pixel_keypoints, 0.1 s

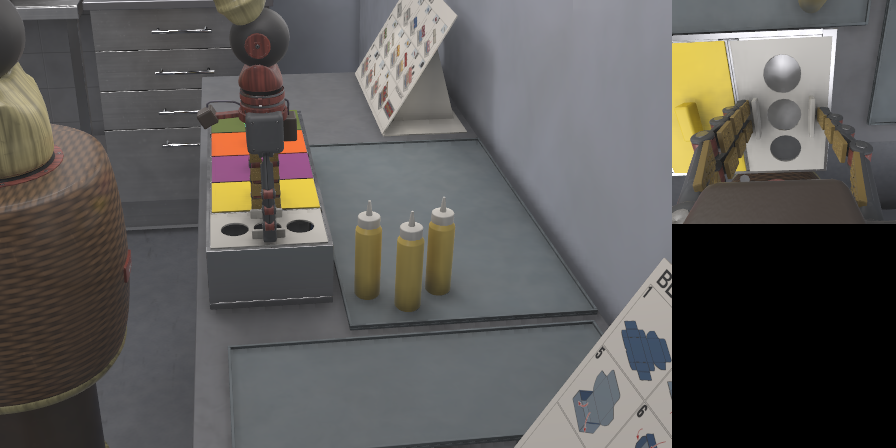R -104 -11 1349, 0 88 47, 13 47 -87, 81. Base. Camera 749, 1 -88 -47

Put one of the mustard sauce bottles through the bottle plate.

R428375498 B500500500
